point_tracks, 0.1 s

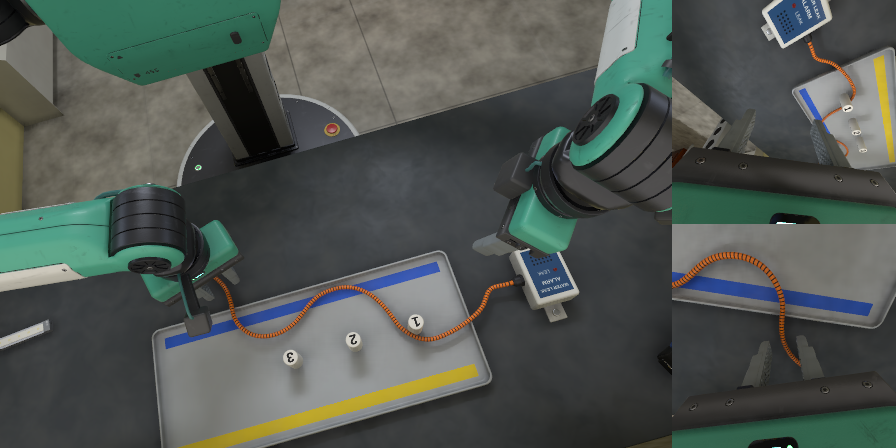R -167 86 668, 11 39 92, -83 54 -13, 32. L 184 -9 533, -16 22 96, -43 86 -27, 69. Camera 661, -11 -39 -91
0: (184.0, 255.9, 0.558)
1: (233.6, 272.9, 0.671)
2: (202.5, 293.1, 0.665)
10: (563.2, 184.2, 0.418)
11: (483.1, 249.6, 0.522)
12: (509.7, 182.5, 0.545)

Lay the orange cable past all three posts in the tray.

0: (188.4, 259.8, 0.571)
1: (236.2, 275.7, 0.684)
2: (205.9, 295.9, 0.677)
10: (562.9, 183.9, 0.418)
11: (483.0, 249.4, 0.522)
12: (509.6, 182.4, 0.545)
